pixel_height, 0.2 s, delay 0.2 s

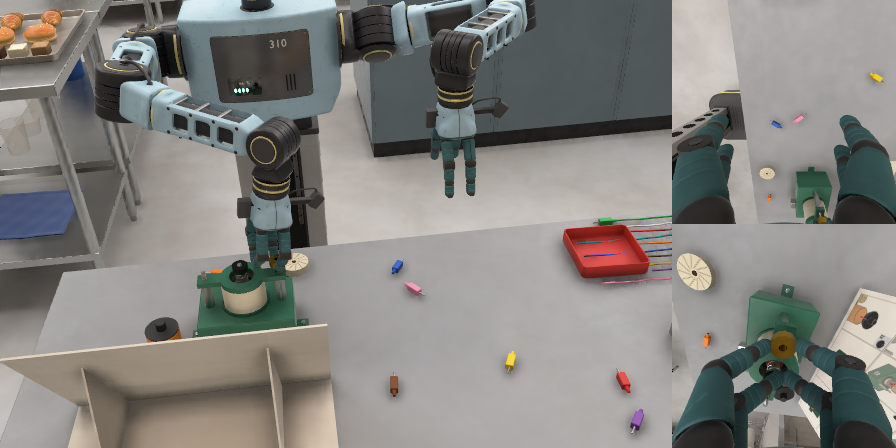R -163 723 944, -16 99 -5, 33 0 -94, 21, tips 19 -19 131, 19 18 131, -19 5 127, -19 -6 127. L 169 649 1085, 0 100 0, 8 0 -100, 112, tips 19 66 131, 19 -66 131, -19 -66 131, -19 66 131. Base. Camera 885, -3 57 82, 100 6 0

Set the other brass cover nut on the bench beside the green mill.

R267242187500542500485t500516494i499474487m500488494r500512494 L451169236500500500500 B500500500
